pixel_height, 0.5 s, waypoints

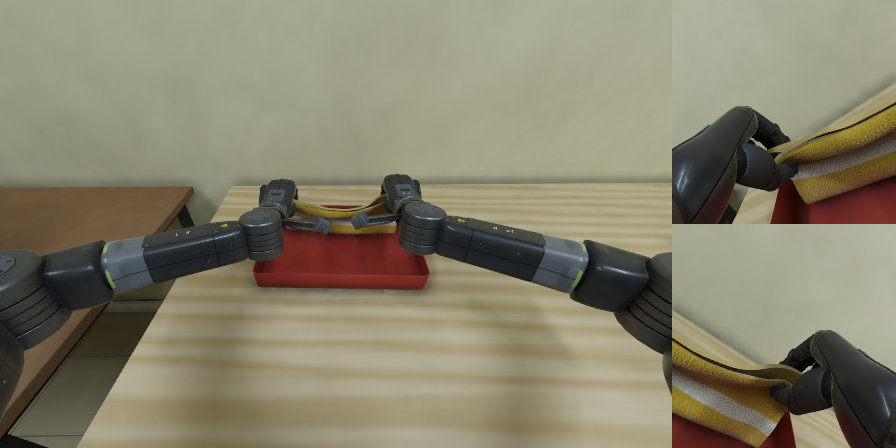R 127 356 537, 0 77 64, -1 -64 77, 4, tips 16 35 125, 21 54 126, 4 55 125, -12 50 122, -27 50 109. L -111 366 534, 0 77 64, 1 64 -77, 6, tips 16 -34 125, 22 -56 126, 4 -55 125, -13 -49 122, -28 -51 109. Base. Head 0 29. Camera 471, 0 62 78, 100 0 0

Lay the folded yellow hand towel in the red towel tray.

R387219087502500500496t502522492i499489496m500495498r500499500l500500500 L290220080501500500494t501477492i498513495m501505497r500500500 B500500500 E500500
